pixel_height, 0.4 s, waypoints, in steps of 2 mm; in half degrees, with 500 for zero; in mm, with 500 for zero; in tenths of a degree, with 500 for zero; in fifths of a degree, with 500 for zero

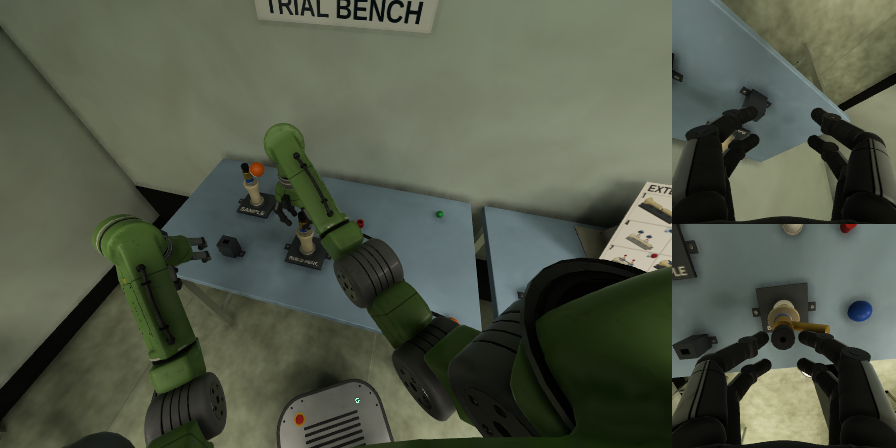R -104 555 450, 0 100 1, 94 0 -33, 32, tips 19 -24 146, 18 24 146, -18 24 147, -18 -24 147. L -395 580 337, -17 91 39, -91 0 -42, 59, tips 18 38 147, 18 -37 147, -18 -38 147, -18 38 146. Base. Head -15 52. Camera 1580, 0 79 62, 100 0 0

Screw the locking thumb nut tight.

R298218512500509500489t500508500i500492500m500491500r500509500 L186258500t500500500i500500500m500500500r500499500 B500500500 E501500
